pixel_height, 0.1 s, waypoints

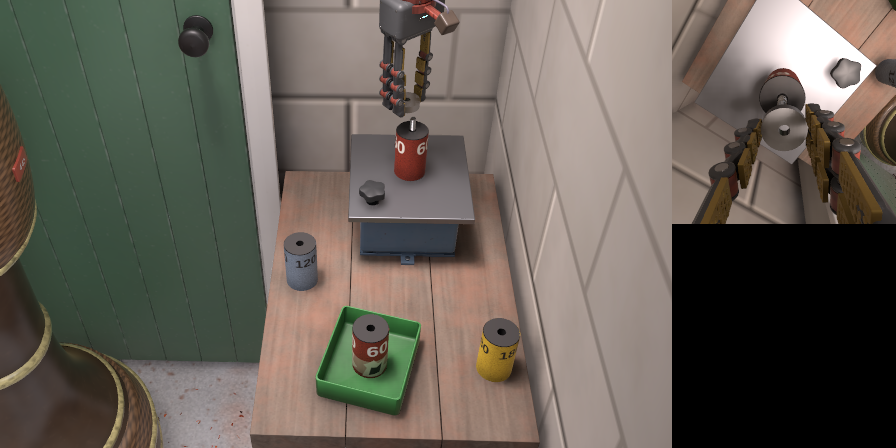R 107 696 1031, 0 100 0, -80 0 -59, 42. Camera 976, -1 69 72, 100 1 0

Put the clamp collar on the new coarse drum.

R413097279500501499490
